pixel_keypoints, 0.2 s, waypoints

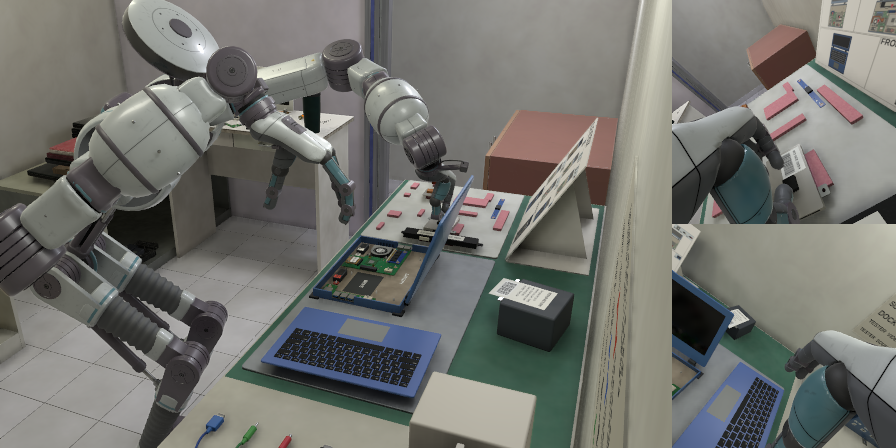R -49 -33 1144, 2 91 41, 94 12 -32, 119, tips 21 -14 152, 30 130 154, 6 130 155. L 278 -22 1753, 1 91 41, -39 38 -84, 11, tips 24 -36 133, 26 -81 135, 8 -54 93. Base. Camera 754, -1 -91 -41

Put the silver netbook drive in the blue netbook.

R468371500t500500500 L605425501602492499605483503t500499500i500501500m500500500
